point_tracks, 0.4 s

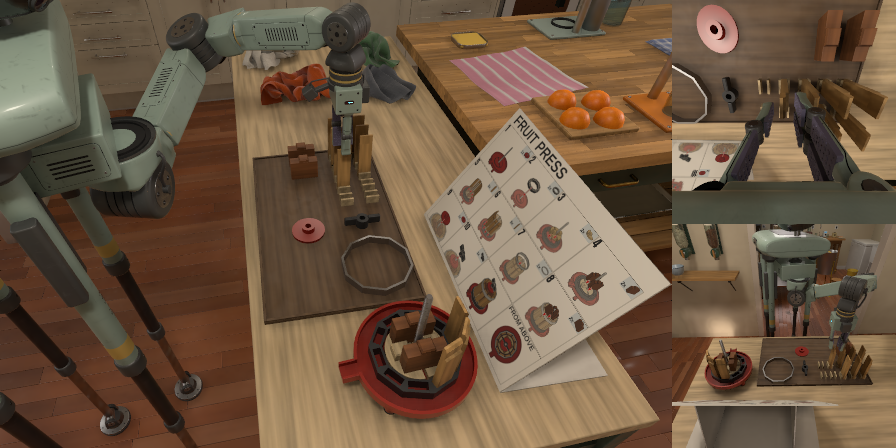R 18 -179 955, 0 70 71, -17 -70 69, 26. Base. Camera 702, 0 -70 -71
0: (344.2, 91.0, 0.869)
1: (345.2, 147.5, 0.939)
2: (341.3, 135.4, 0.971)
base: (0.000, 0.000, 0.000)

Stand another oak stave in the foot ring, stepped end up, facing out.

0: (343.8, 106.2, 0.893)
1: (344.8, 160.1, 0.963)
2: (341.0, 147.9, 0.995)
